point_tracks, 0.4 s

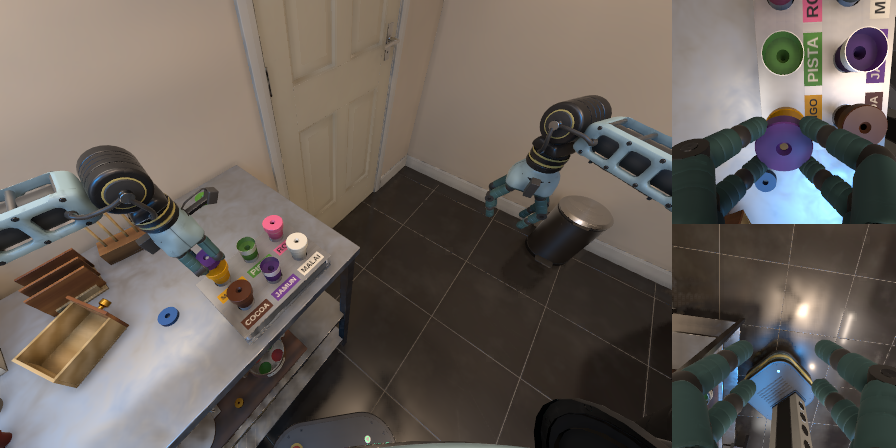R 386 -27 601, 1 64 77, 85 40 -34, 48, tips 19 -32 131, 19 32 132, -19 32 131, -19 -32 131. L -254 63 522, 10 54 83, 72 53 -44, 23, tips 20 19 129, 19 -20 130, -19 -21 130, -19 21 130. Base. Head -8 50. Camera 1420, 0 -64 -77
0: (537.2, 168.7, 0.509)
1: (490.7, 205.5, 0.613)
2: (523.3, 217.1, 0.590)
3: (0.019, -0.032, 0.131)
4: (0.019, 0.032, 0.132)
5: (-0.019, 0.032, 0.131)
6: (-0.019, -0.032, 0.131)
10: (166.0, 222.1, 0.422)
11: (210.7, 262.2, 0.512)
12: (199.2, 249.1, 0.531)
13: (0.020, 0.019, 0.129)
14: (0.019, -0.020, 0.130)
15: (-0.019, -0.021, 0.130)
16: (-0.019, 0.021, 0.130)
base: (0.000, 0.000, 0.000)
head: (-0.139, 0.871)

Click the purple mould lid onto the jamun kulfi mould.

0: (537.3, 168.8, 0.509)
1: (490.7, 205.5, 0.613)
2: (523.3, 217.2, 0.590)
5: (-0.019, 0.032, 0.132)
10: (216.1, 232.6, 0.414)
11: (253.8, 266.9, 0.509)
12: (245.7, 257.6, 0.522)
13: (0.018, -0.002, 0.120)
14: (0.020, 0.015, 0.111)
15: (-0.018, 0.016, 0.109)
16: (-0.018, -0.015, 0.110)
